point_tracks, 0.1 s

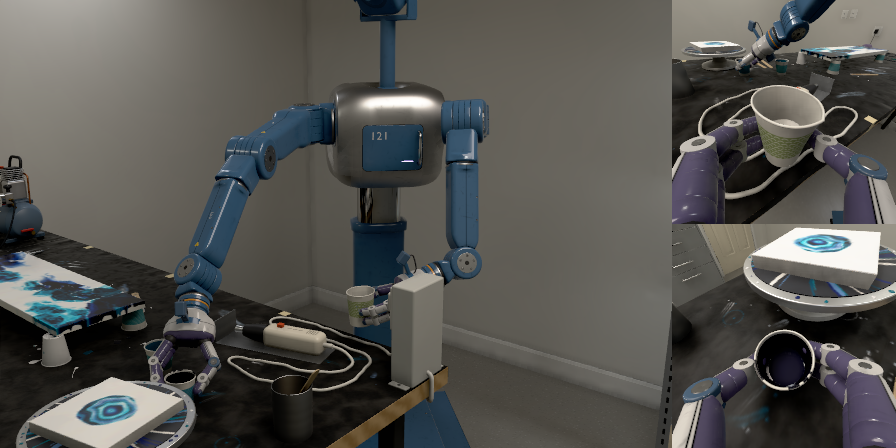R -268 284 1127, 1 77 -64, -100 2 1, 40, tips 0 -29 145, 12 28 146, -12 28 146. L 58 179 1362, -91 40 -14, -25 -24 94, 45, tips 0 31 146, 12 -32 146, -12 -30 147. Camera 586, -1 -97 -25
0: (189.5, 326.1, 1.204)
1: (197.7, 386.2, 1.127)
2: (163.3, 386.8, 1.128)
3: (0.000, -0.029, 0.145)
4: (0.012, 0.028, 0.146)
5: (-0.012, 0.028, 0.146)
10: (413.8, 284.7, 1.379)
11: (358.5, 303.0, 1.393)
12: (367.5, 314.2, 1.332)
13: (0.000, 0.031, 0.146)
14: (0.012, -0.032, 0.146)
15: (-0.012, -0.030, 0.147)

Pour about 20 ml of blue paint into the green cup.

0: (189.7, 325.8, 1.204)
1: (193.6, 385.9, 1.128)
2: (167.7, 386.4, 1.128)
3: (0.000, -0.023, 0.144)
4: (0.012, 0.026, 0.146)
5: (-0.012, 0.025, 0.145)
10: (413.8, 284.7, 1.379)
11: (359.5, 304.2, 1.386)
12: (366.5, 312.9, 1.339)
13: (0.000, 0.026, 0.145)
14: (0.012, -0.028, 0.146)
15: (-0.012, -0.026, 0.146)
